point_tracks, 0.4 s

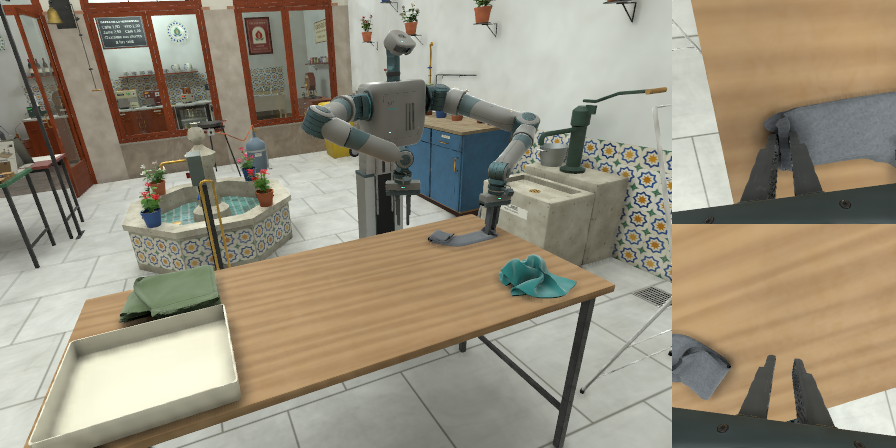R 268 -10 1558, 8 92 39, -99 1 16, 24. L 653 30 1660, 0 93 36, -93 13 -34, 16. Base. Camera 728, -7 -92 -39
0: (401.9, 192.0, 1.512)
1: (407.8, 220.5, 1.555)
2: (396.6, 220.7, 1.562)
10: (493.2, 203.1, 1.617)
11: (485.6, 230.6, 1.654)
12: (492.3, 229.5, 1.666)
base: (0.000, 0.000, 0.000)

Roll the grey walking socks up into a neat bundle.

0: (401.9, 192.0, 1.511)
1: (407.9, 220.5, 1.555)
2: (396.7, 220.7, 1.562)
10: (492.0, 203.8, 1.616)
11: (485.2, 231.2, 1.654)
12: (490.5, 230.3, 1.664)
